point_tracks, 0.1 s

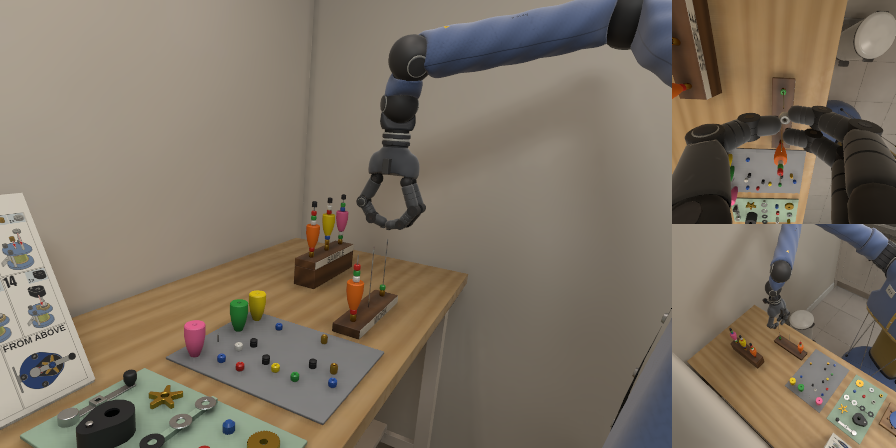R 116 7 962, -6 97 22, 88 16 -45, 4, tips 0 -15 159, 15 14 160, -15 10 159. Base. Camera 393, 7 -97 -22
0: (392.1, 172.1, 0.936)
1: (382.0, 225.2, 0.967)
2: (392.1, 227.0, 0.956)
3: (0.000, -0.015, 0.159)
4: (0.015, 0.014, 0.160)
5: (-0.015, 0.010, 0.159)
base: (0.000, 0.000, 0.000)

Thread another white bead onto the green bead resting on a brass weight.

0: (391.4, 176.4, 0.938)
1: (381.6, 229.3, 0.969)
2: (391.3, 231.0, 0.959)
3: (0.000, -0.014, 0.158)
4: (0.015, 0.013, 0.160)
